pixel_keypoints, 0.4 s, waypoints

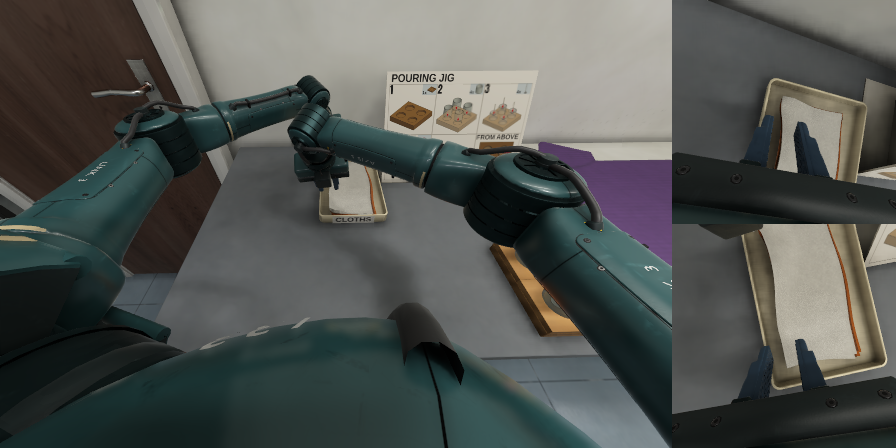R -19 -99 570, 10 28 95, 99 -10 -8, 28. L -27 -227 686, 12 23 97, 99 -11 -9, 26. Base. Head 17 49. Camera 450, 0 -66 -75

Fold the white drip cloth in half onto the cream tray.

R494403431487445445511442447 L476346447493387456475390456 B500500500 E499500
